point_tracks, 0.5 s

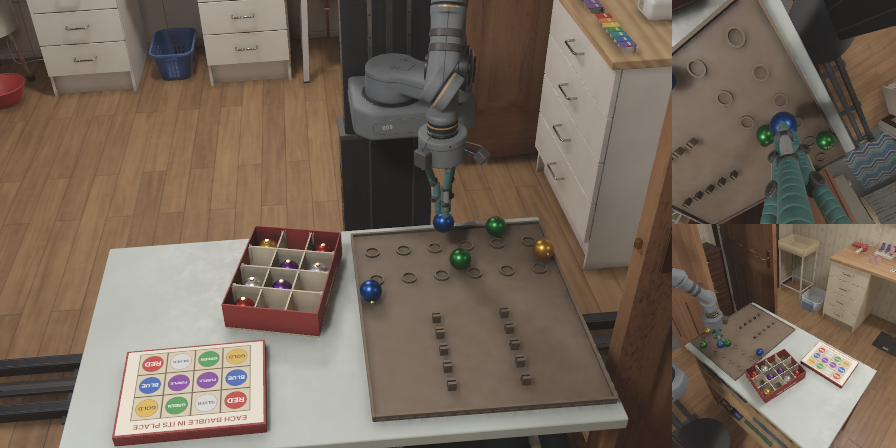R 235 -32 1727, 9 79 60, -22 -58 79, 9. Base. Camera 1164, -4 -79 -61
0: (442.0, 162.4, 1.654)
1: (444.6, 212.0, 1.716)
2: (440.4, 204.7, 1.738)
base: (0.000, 0.000, 0.000)

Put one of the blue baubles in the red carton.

0: (393.3, 172.2, 1.599)
1: (397.1, 222.7, 1.662)
2: (393.6, 215.6, 1.683)
